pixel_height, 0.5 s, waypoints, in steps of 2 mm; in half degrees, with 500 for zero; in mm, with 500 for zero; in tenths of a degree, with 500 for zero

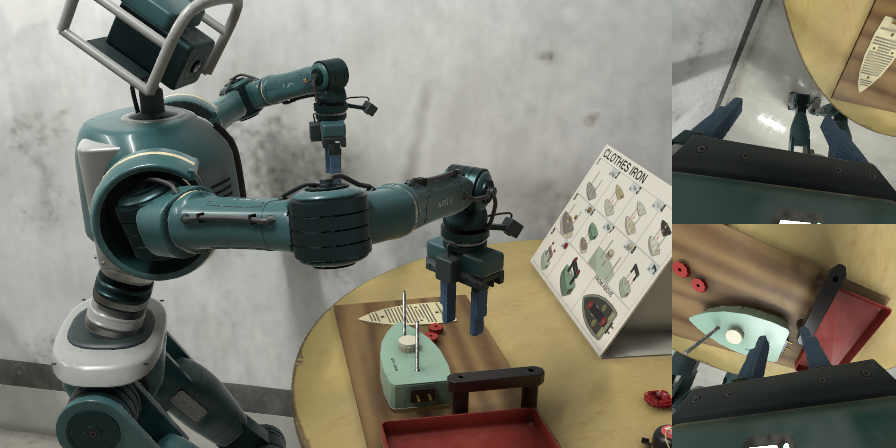R 171 540 1029, 0 100 1, 63 1 -77, 45. L -22 459 1538, 0 100 1, 10 1 -99, 110. Base. Camera 1467, -1 35 94, 100 4 0

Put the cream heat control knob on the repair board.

R418290474499410500500 L332174504 B500500500
